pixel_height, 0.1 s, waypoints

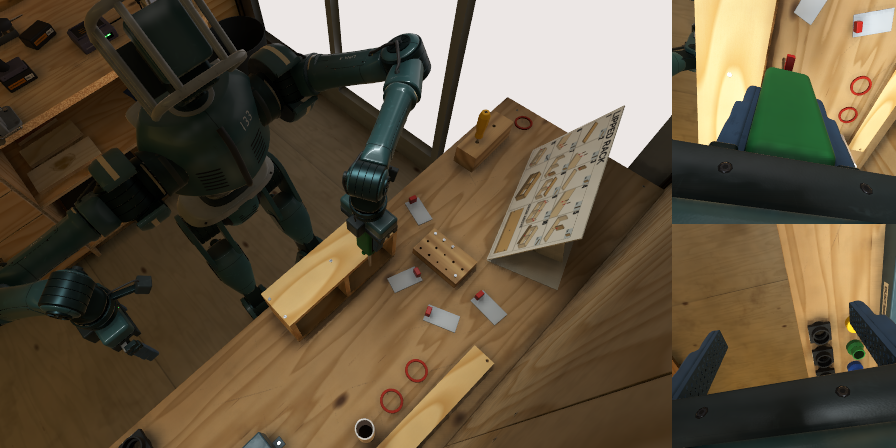R -449 802 229, 1 100 0, 69 0 -73, 110. L 3 832 427, 0 100 -1, 68 0 -73, 42. Base. Camera 1147, -7 87 49, 100 8 0

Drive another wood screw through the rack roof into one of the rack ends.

R134330345501500500500 L406218275500472500490 B500500500
